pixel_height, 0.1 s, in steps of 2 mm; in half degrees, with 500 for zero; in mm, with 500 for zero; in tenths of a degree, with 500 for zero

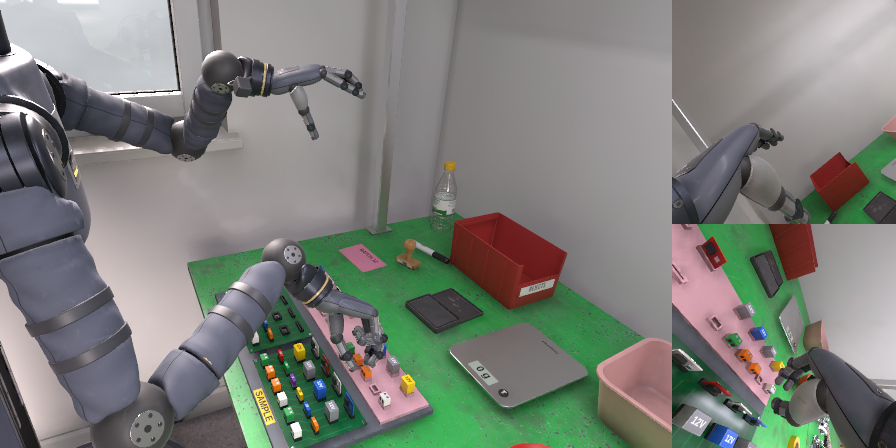R 61 581 611, 22 84 -50, 91 0 41, 17, tips 15 31 124, 24 62 126, 6 63 125, -10 40 66, -21 39 60. L 8 229 902, 66 74 13, -73 67 -15, 96, tips 15 12 123, 21 -106 124, 4 -106 125, -13 -107 122, -28 -104 102. Base. Camera 1421, 1 46 89, 100 -3 0

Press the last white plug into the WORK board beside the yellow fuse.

R379375414500499500499t500500500i500499499m500500500r500500500l500500500 L335113596
